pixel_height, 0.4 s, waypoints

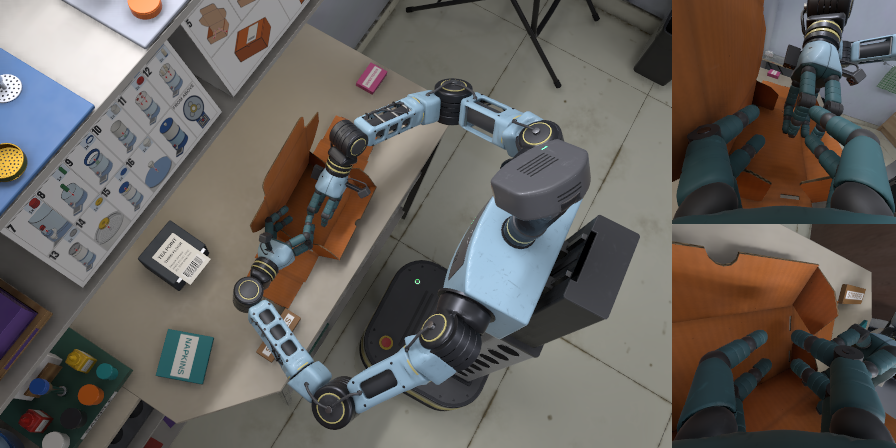R 30 1418 519, -27 79 -55, -34 -61 -71, 24, tips 18 -25 132, 19 15 130, -19 15 130, -19 -22 131. L -24 1388 496, 48 16 86, 86 -29 -42, 51, tips 19 33 131, 19 -34 132, -19 -30 131, -19 33 131. Base. Camera 1491, 5 94 33, 100 -5 0

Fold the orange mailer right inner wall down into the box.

R353242082500500499502t500504499i500506501m500506501r500501499 L296220097500500496500t500500500i500500500m500490501r500500500 B500500500
